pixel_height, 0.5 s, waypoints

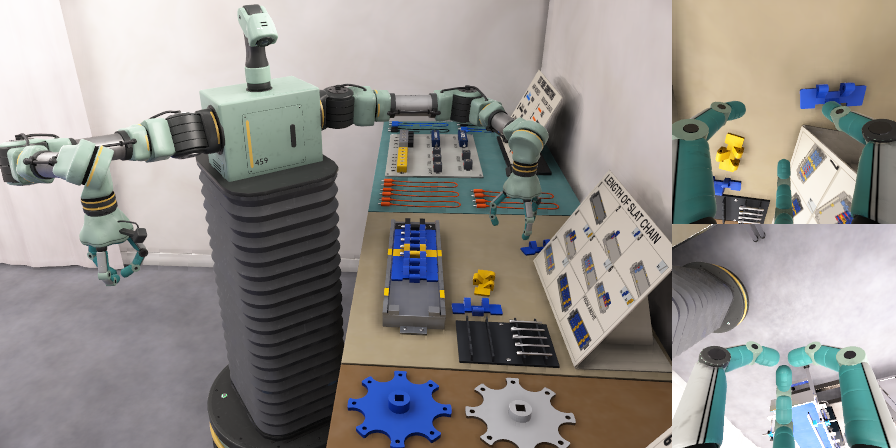R -450 593 960, 0 100 0, -85 0 -53, 12, tips 0 -14 132, 12 7 132, -12 7 133. L 454 718 1365, 0 100 2, 82 -1 58, 96, tips 0 56 146, 49 -28 146, -48 -28 146. Base. Camera 807, -2 45 89, 100 4 0

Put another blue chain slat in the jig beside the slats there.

R117277213500500500501t500501500i501500500m500500500 L541228051498493500501t500500500i500500500m500500500 B500500500
